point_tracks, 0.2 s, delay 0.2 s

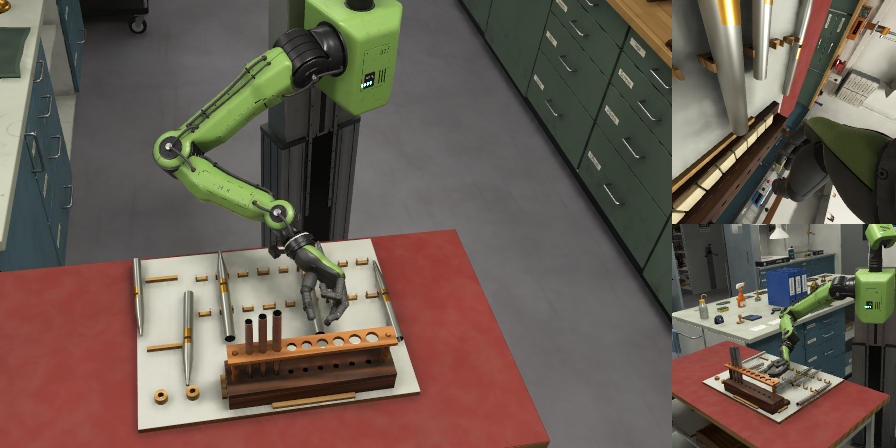R -30 182 1480, -8 84 -53, 96 21 18, 20, tips 15 29 124, 24 64 126, 6 64 126, -10 40 66. Base. Camera 2167, 6 -73 -68
0: (325.4, 262.0, 1.544)
1: (310.1, 313.0, 1.477)
2: (329.5, 316.7, 1.484)
3: (0.015, 0.029, 0.124)
4: (0.024, 0.064, 0.126)
5: (0.006, 0.064, 0.126)
6: (-0.010, 0.040, 0.066)
base: (0.000, 0.000, 0.000)

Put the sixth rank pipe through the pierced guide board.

0: (321.9, 258.1, 1.546)
1: (308.4, 311.7, 1.487)
2: (330.6, 314.2, 1.496)
3: (0.015, 0.027, 0.124)
4: (0.024, 0.066, 0.126)
5: (0.006, 0.066, 0.126)
6: (-0.010, 0.039, 0.066)
